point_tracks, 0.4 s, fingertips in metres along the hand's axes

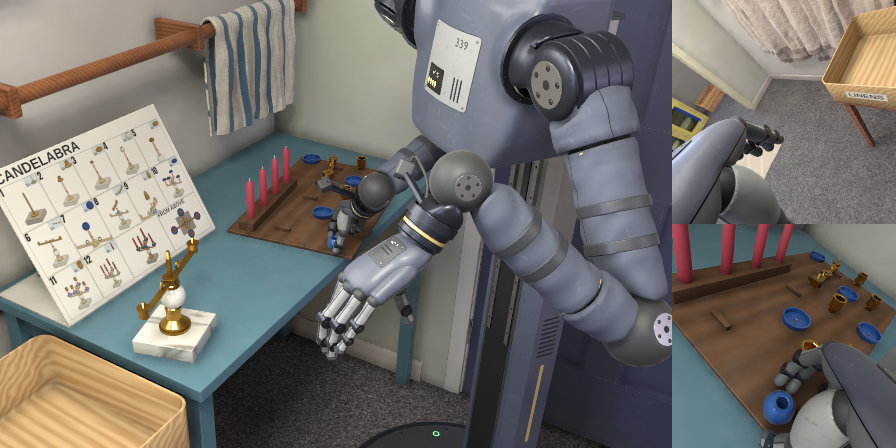R -1 40 1666, -32 84 45, -6 -49 87, 46, tips 15 16 124, 24 78 126, 6 78 126, -10 40 66, -22 39 59. L 39 131 927, -2 87 49, 92 -18 36, 96, tips 15 12 123, 21 -106 124, 4 -106 125, -13 -107 122, -28 -104 102. Base. Camera 882, 3 -87 -49
0: (351.9, 195.5, 1.612)
1: (335.5, 248.1, 1.637)
2: (333.7, 233.1, 1.695)
3 thumb: (0.015, 0.016, 0.124)
4 index: (0.024, 0.078, 0.126)
5 middle: (0.006, 0.078, 0.126)
6 ring: (-0.010, 0.040, 0.066)
7 little: (-0.022, 0.039, 0.059)
10: (370.9, 246.0, 0.867)
11: (406.6, 316.7, 0.948)
12: (324.0, 337.9, 0.906)
13 thumb: (0.015, 0.012, 0.123)
14 index: (0.021, -0.106, 0.124)
15 middle: (0.004, -0.106, 0.125)
16 ring: (-0.013, -0.107, 0.122)
17 little: (-0.028, -0.104, 0.102)
base: (0.000, 0.000, 0.000)

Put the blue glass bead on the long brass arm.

0: (351.9, 195.5, 1.612)
1: (335.5, 246.8, 1.642)
2: (333.7, 234.6, 1.689)
3 thumb: (0.015, 0.021, 0.124)
4 index: (0.024, 0.070, 0.126)
5 middle: (0.006, 0.071, 0.126)
7 little: (-0.022, 0.039, 0.060)
10: (370.7, 246.1, 0.867)
11: (406.5, 316.8, 0.948)
12: (323.8, 338.0, 0.906)
